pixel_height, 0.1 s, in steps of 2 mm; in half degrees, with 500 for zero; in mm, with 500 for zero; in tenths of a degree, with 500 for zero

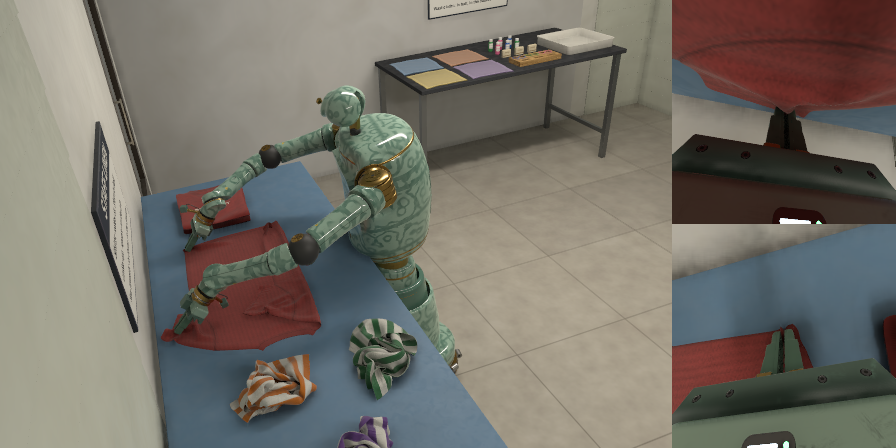R -668 1167 1861, -59 78 -19, -32 -1 95, 5. L -595 1164 1389, -67 71 -22, 31 0 -95, 3. Base. Camera 1986, -5 51 86, 100 9 0

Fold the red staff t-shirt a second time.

R189243415500501501499 L180322421500500499499 B500500500
